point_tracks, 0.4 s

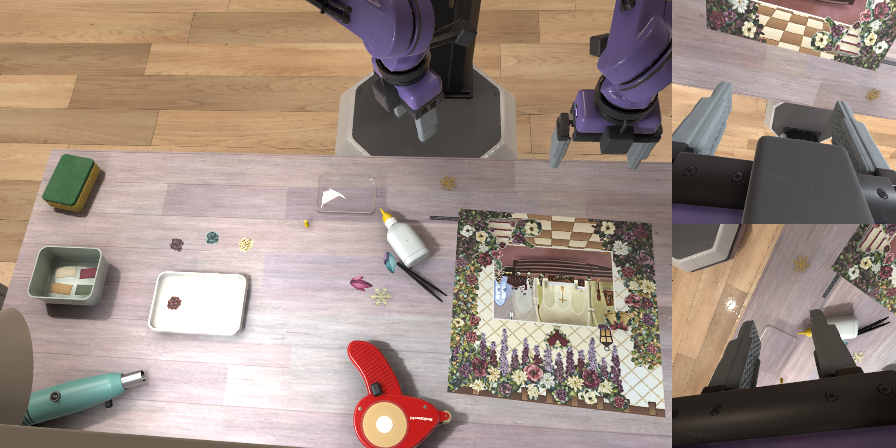R 117 -156 967, 22 40 89, 56 70 -45, 48. L 360 -94 914, 10 43 90, -99 -3 12, 94. Camera 993, -10 -43 -90
0: (404.2, 67.2, 0.860)
1: (400.3, 103.0, 0.982)
2: (428.5, 131.8, 0.951)
10: (618.6, 104.4, 0.806)
11: (551.1, 154.4, 0.921)
12: (636.2, 156.2, 0.907)

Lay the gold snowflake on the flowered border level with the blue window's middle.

0: (427.0, 94.3, 0.905)
1: (433.5, 126.4, 1.022)
2: (444.6, 154.9, 0.995)
